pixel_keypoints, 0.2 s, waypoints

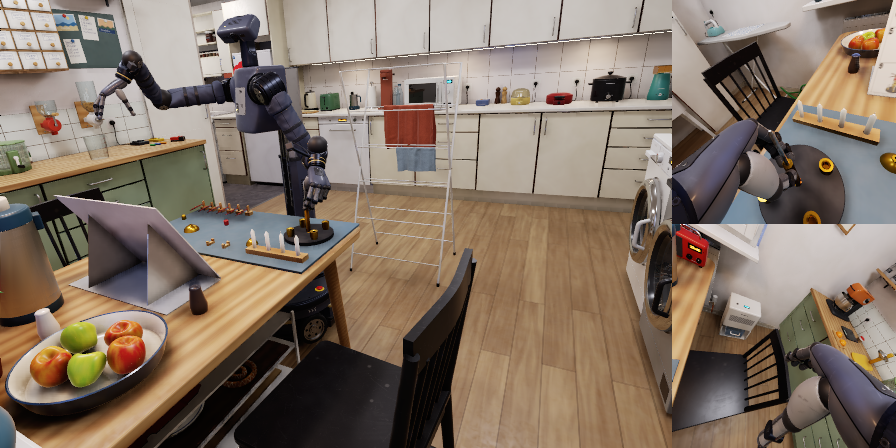R -864 -430 1540, 7 93 35, -84 25 -48, 96, tips 15 -12 123, 21 106 124, 4 106 125, -13 107 122, -28 104 102. L -97 -60 1309, -28 93 22, -34 -31 89, 9, tips 16 -32 124, 24 -57 125, 6 -56 125, -10 -40 62, -21 -40 56. Base. Camera 1270, -7 -93 -35

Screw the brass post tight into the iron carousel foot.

R273288499t500500500 L478425470472471495469474504t500487496i498507497m500508496r500499496l500500497 B500500500
